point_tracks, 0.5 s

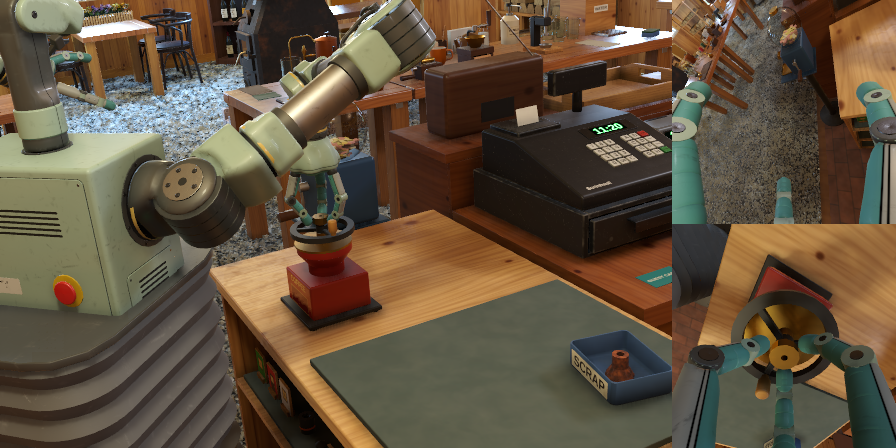R -29 -16 1477, 10 93 36, 91 -23 34, 34, tips 0 -25 147, 22 12 147, -21 13 147. L -483 -245 1542, 60 17 78, 73 29 -62, 142, tips 0 82 147, 71 -41 147, -71 -41 147. Base. Camera 1590, -10 -93 -36
0: (312.2, 151.6, 1.434)
1: (305.7, 217.4, 1.468)
2: (332.4, 210.8, 1.486)
3: (0.000, -0.025, 0.147)
4: (0.022, 0.012, 0.147)
5: (-0.021, 0.013, 0.147)
10: (27.6, 76.1, 1.449)
11: (107.0, 103.8, 1.492)
12: (61.9, 87.7, 1.593)
13: (0.000, 0.082, 0.147)
14: (0.071, -0.041, 0.147)
15: (-0.071, -0.041, 0.147)
base: (0.000, 0.000, 0.000)

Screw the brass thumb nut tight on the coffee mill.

0: (312.0, 151.6, 1.435)
1: (310.8, 215.6, 1.474)
2: (327.0, 212.6, 1.481)
3: (0.000, -0.019, 0.147)
4: (0.014, 0.008, 0.146)
5: (-0.013, 0.008, 0.146)
10: (27.6, 76.0, 1.449)
11: (107.0, 103.8, 1.492)
12: (61.9, 87.7, 1.593)
